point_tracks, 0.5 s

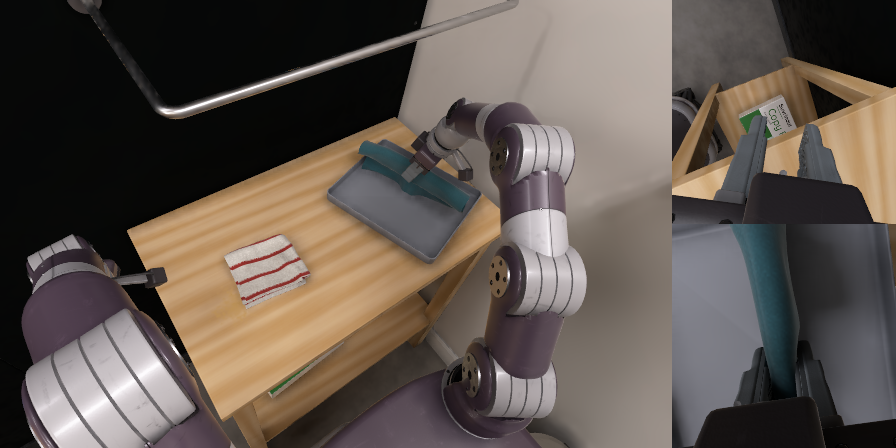R 185 -127 995, -32 36 87, 61 -62 49, 21. L -381 144 684, -26 41 88, -8 -91 40, 29. Base. Camera 785, 8 -59 -80
0: (437.1, 145.3, 0.890)
1: (406.2, 175.9, 0.985)
2: (414.8, 166.7, 1.005)
10: (89.9, 289.7, 0.579)
11: (111.5, 294.3, 0.694)
12: (107.3, 323.2, 0.674)
base: (0.000, 0.000, 0.000)

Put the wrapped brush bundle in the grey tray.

0: (437.0, 155.5, 0.939)
1: (416.2, 173.6, 1.054)
2: (422.7, 164.6, 1.060)
10: (89.7, 289.7, 0.579)
11: (111.3, 294.4, 0.694)
12: (107.2, 323.3, 0.674)
